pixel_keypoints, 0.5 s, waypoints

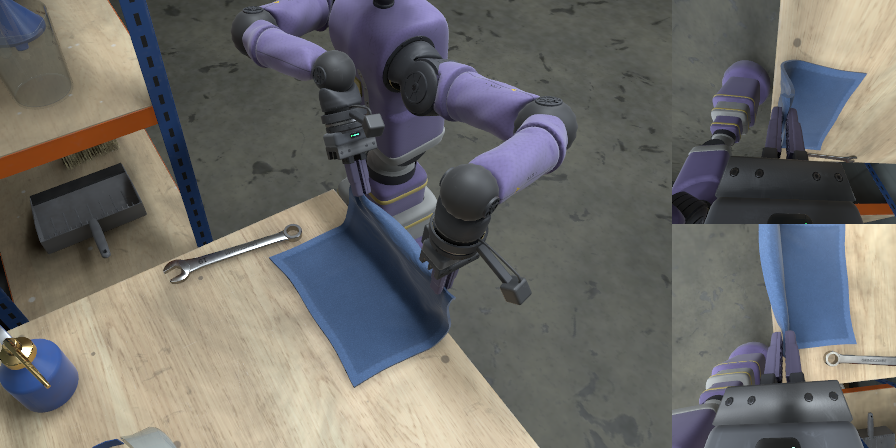R 39 -57 880, 23 94 23, -85 31 -43, 3. L 144 79 765, -3 64 77, -86 38 -35, 5. Camera 1661, 0 -63 -78

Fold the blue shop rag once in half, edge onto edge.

R462373498482486491471490492 L560560488541645489559630491
